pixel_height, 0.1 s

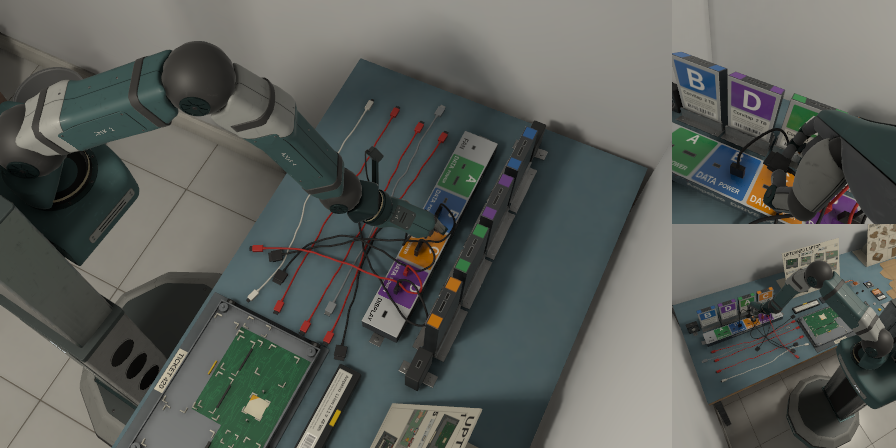R 71 1324 660, 22 91 37, 85 1 -53, 10, tips 18 29 107, 18 63 108, 7 45 62. Base. Camera 1431, -7 89 45, 100 7 0

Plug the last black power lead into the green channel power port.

R431215118500499500490t500504498i501493497m500499501 B500500500
